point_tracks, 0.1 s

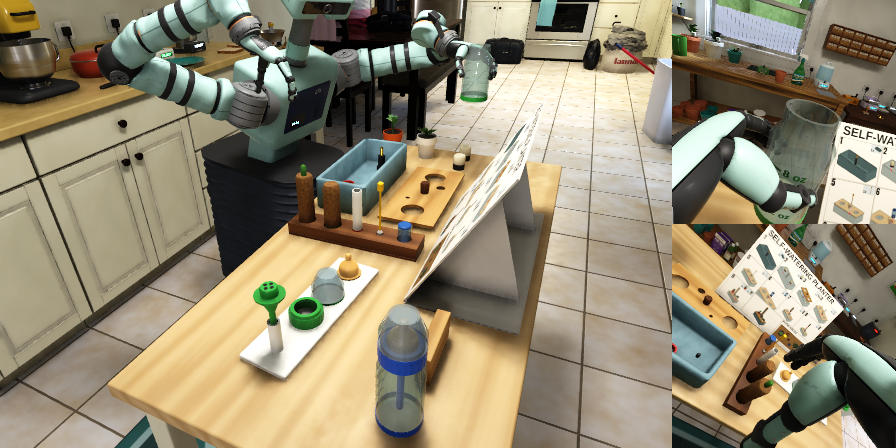R -128 -278 965, 4 86 51, 81 27 -52, 81, tips 13 -10 103, 18 89 104, 3 90 105. L 329 -353 1076, -3 87 -48, -100 0 7, 53, tips 14 -8 105, 17 -73 105, 4 -73 105. Base. Camera 1331, -4 -86 -51
0: (267.8, 29.6, 0.904)
1: (256.9, 88.1, 0.991)
2: (292.5, 93.9, 0.939)
3: (0.013, -0.010, 0.103)
4: (0.018, 0.089, 0.104)
5: (0.003, 0.090, 0.105)
10: (469.2, 37.7, 1.134)
11: (459.2, 72.8, 1.078)
12: (490.9, 72.0, 1.073)
13: (0.014, -0.008, 0.105)
14: (0.017, -0.073, 0.105)
15: (0.004, -0.073, 0.105)
base: (0.000, 0.000, 0.000)

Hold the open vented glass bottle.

0: (268.3, 29.3, 0.905)
1: (257.4, 87.8, 0.992)
2: (292.9, 93.5, 0.940)
10: (469.5, 37.6, 1.135)
11: (462.7, 72.6, 1.078)
12: (488.0, 71.9, 1.075)
13: (0.019, -0.055, 0.087)
14: (0.017, -0.041, 0.099)
15: (0.003, -0.056, 0.102)
base: (-0.001, -0.005, 0.002)
